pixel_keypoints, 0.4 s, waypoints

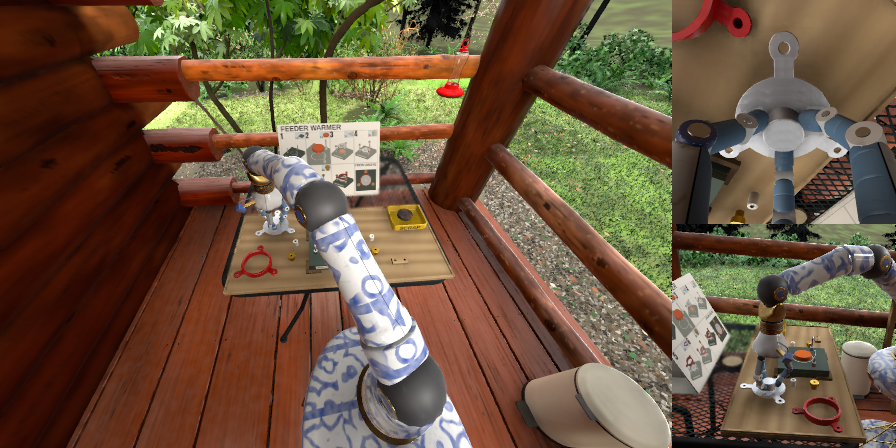R -220 -9 807, 0 68 74, -10 -73 67, 30, tips 0 -23 146, 20 12 147, -19 11 146. Camera 1378, 0 -69 -73

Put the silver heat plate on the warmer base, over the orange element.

R450446414455493429456483419t500513495i484489491m515492492
